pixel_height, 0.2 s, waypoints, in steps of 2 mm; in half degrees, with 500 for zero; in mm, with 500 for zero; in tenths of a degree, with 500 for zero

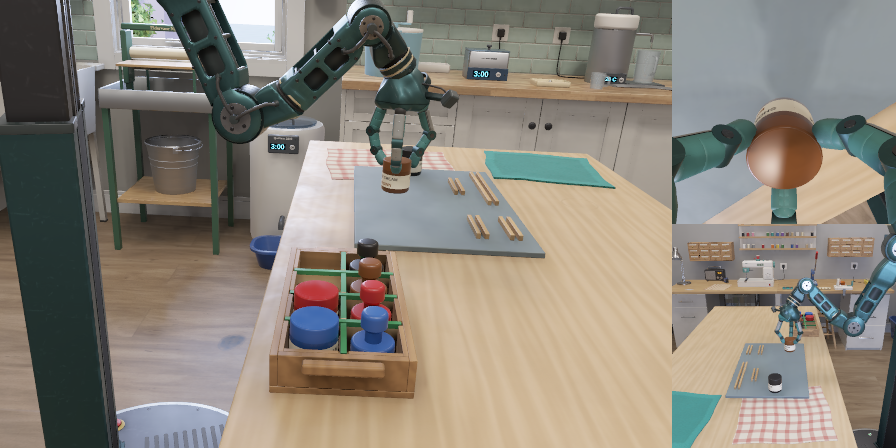R 121 266 1030, 0 100 0, -94 0 -35, 43, tips 0 -29 153, 26 15 153, -26 15 152. Base. Camera 1251, 2 35 93, 100 -4 0

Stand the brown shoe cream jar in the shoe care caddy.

R397156495500500500485t500514495i482490492m516491493
